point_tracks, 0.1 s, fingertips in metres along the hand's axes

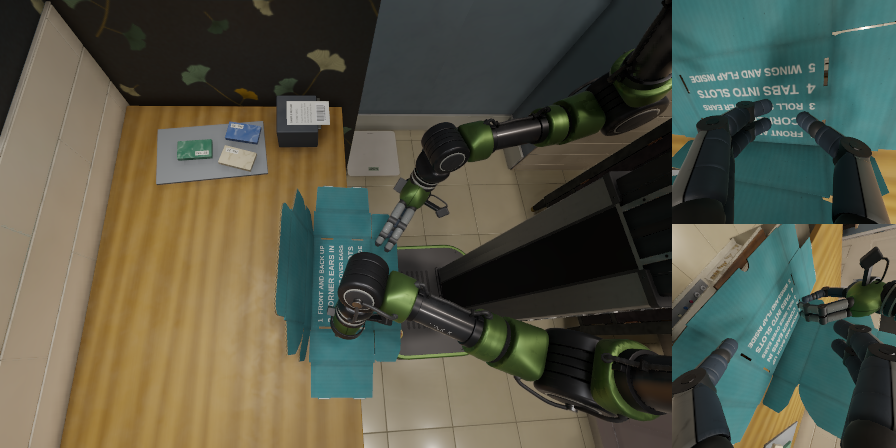R 118 30 761, -49 84 24, -22 15 -96, 106, tips 0 -62 146, 12 61 147, -12 61 147. L 19 188 750, -5 12 99, -23 96 -12, 26, tips 0 23 146, 12 -21 147, -12 -21 147. Base. Camera 1675, 7 -33 -94
0: (414.5, 191.3, 0.732)
1: (388.0, 231.5, 0.822)
2: (384.0, 241.6, 0.700)
3 thumb: (0.000, -0.062, 0.146)
4 index: (0.012, 0.061, 0.147)
5 middle: (-0.012, 0.061, 0.147)
10: (347.8, 314.2, 0.631)
11: (341.0, 316.0, 0.747)
12: (345.7, 295.6, 0.753)
13 thumb: (0.000, 0.023, 0.146)
14 index: (0.012, -0.021, 0.147)
15 middle: (-0.012, -0.021, 0.147)
base: (0.000, 0.000, 0.000)

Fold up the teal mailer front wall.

0: (434.9, 202.2, 0.752)
1: (403.1, 240.9, 0.830)
2: (401.5, 246.2, 0.716)
3 thumb: (0.000, -0.057, 0.147)
4 index: (0.012, 0.057, 0.148)
5 middle: (-0.012, 0.057, 0.148)
10: (342.4, 301.6, 0.639)
11: (340.5, 305.3, 0.756)
12: (342.3, 284.8, 0.761)
